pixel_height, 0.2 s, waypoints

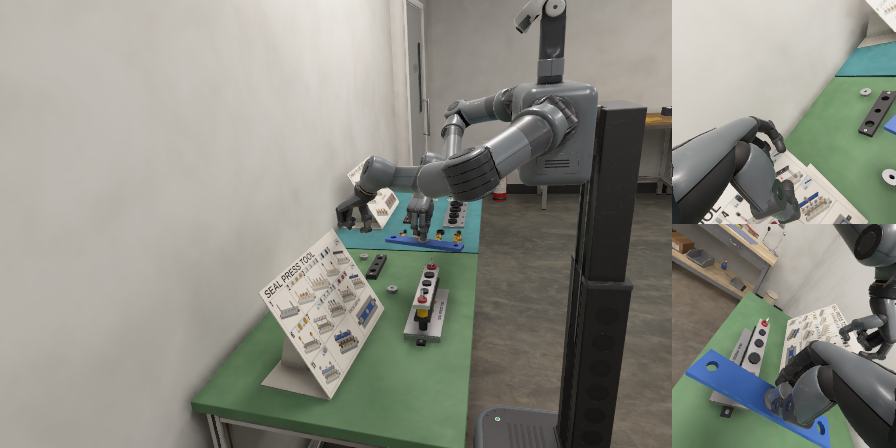R 231 508 1320, -1 100 0, -59 0 -81, 14, tips 17 31 123, 25 62 125, 6 61 124, -14 42 57. L 13 457 1232, 0 100 -1, 78 0 -62, 23, tips 17 -19 108, 26 -74 109, 6 -44 75, -13 -41 67. Base. Camera 721, -3 33 94, 100 10 0

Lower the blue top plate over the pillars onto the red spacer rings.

R422230223499532500486t503527489i499484495m500486494r500499500 L354231264500500500501t500501500i500500500m500500499r500500499 B500500500
